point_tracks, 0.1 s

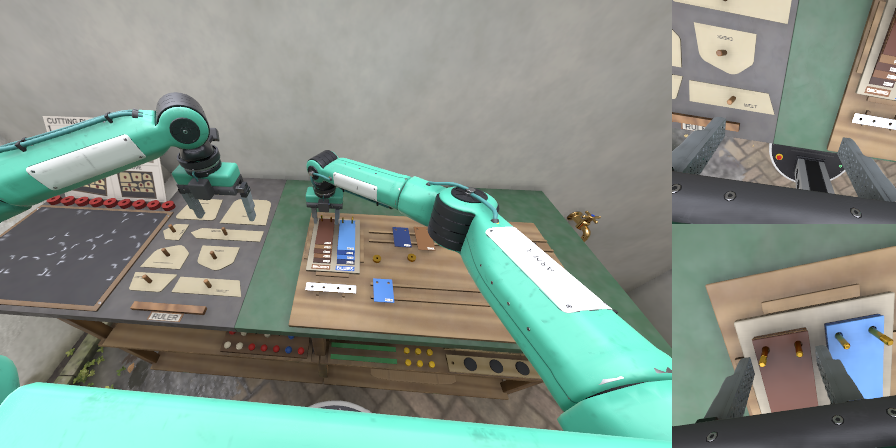R -33 -14 808, 1 69 72, 100 5 -6, 60. L -250 -24 543, 0 69 72, 100 5 -5, 110. Base. Camera 1450, 0 -69 -72
0: (323.8, 190.8, 0.721)
1: (313.4, 218.2, 0.810)
2: (337.1, 219.5, 0.805)
10: (203.5, 166.7, 0.456)
11: (252.7, 213.8, 0.540)
12: (196.7, 210.9, 0.547)
base: (0.000, 0.000, 0.000)

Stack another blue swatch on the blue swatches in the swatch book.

0: (328.2, 183.7, 0.701)
1: (317.0, 212.5, 0.790)
2: (341.4, 213.8, 0.786)
10: (203.5, 166.7, 0.456)
11: (252.6, 213.9, 0.540)
12: (196.6, 210.9, 0.546)
